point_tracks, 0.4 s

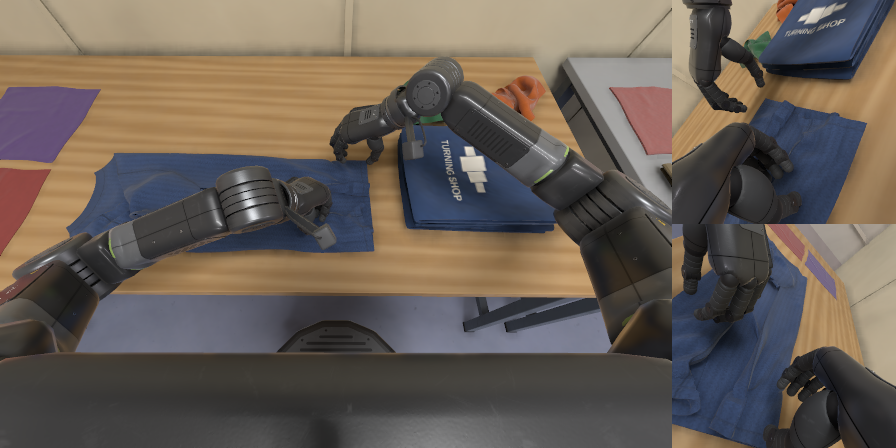R 45 -143 618, 0 35 94, -99 -16 6, 42, tips 15 18 124, 21 75 125, 4 75 125, -13 76 122, -27 78 110. L -43 -3 572, -1 49 87, -53 73 -42, 23, tips 15 -28 125, 21 -66 126, 4 -66 126, -12 -66 122, -28 -68 109. Base. Head 0 60. Camera 1374, 0 -47 -88
0: (360.2, 118.7, 0.506)
1: (369.8, 159.1, 0.616)
2: (341.4, 155.0, 0.620)
3: (0.015, 0.018, 0.124)
4: (0.021, 0.075, 0.125)
5: (0.004, 0.075, 0.125)
6: (-0.013, 0.076, 0.122)
7: (-0.027, 0.078, 0.110)
10: (309.7, 184.9, 0.467)
11: (307.4, 229.3, 0.563)
12: (319.4, 213.7, 0.581)
13: (0.015, -0.028, 0.125)
14: (0.021, -0.066, 0.126)
15: (0.004, -0.066, 0.126)
16: (-0.012, -0.066, 0.122)
17: (-0.028, -0.068, 0.109)
base: (0.000, 0.000, 0.000)
head: (0.001, 1.051)

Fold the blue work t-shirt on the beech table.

0: (357.4, 116.9, 0.525)
1: (367.8, 158.0, 0.634)
2: (339.3, 154.0, 0.638)
3: (0.015, 0.017, 0.124)
5: (0.004, 0.076, 0.125)
10: (325.7, 189.1, 0.463)
11: (317.3, 231.5, 0.561)
12: (336.6, 216.1, 0.578)
13: (0.015, -0.022, 0.125)
14: (0.021, -0.071, 0.126)
15: (0.004, -0.071, 0.126)
16: (-0.012, -0.072, 0.122)
17: (-0.028, -0.074, 0.109)
